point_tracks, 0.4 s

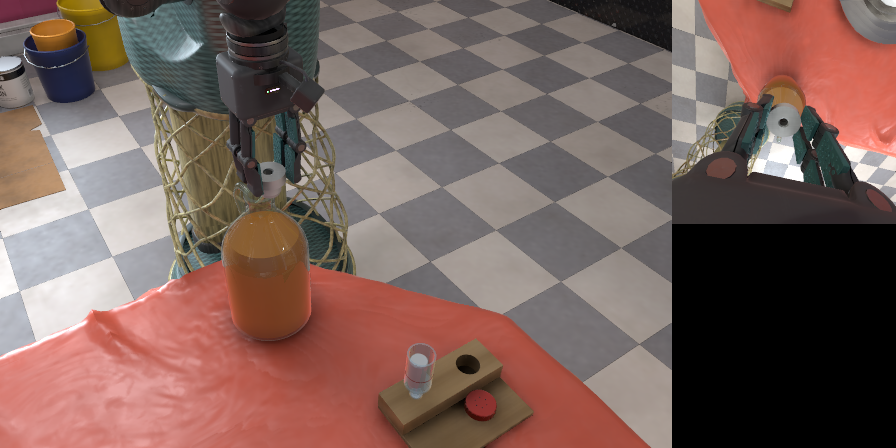R -82 -69 738, -1 75 66, -85 34 -40, 38. Base. Camera 723, 0 -76 -65
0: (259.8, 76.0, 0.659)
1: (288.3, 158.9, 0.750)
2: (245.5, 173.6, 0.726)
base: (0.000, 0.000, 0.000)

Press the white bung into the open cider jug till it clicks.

0: (250.9, 76.0, 0.676)
1: (276.3, 158.3, 0.764)
2: (241.3, 170.1, 0.745)
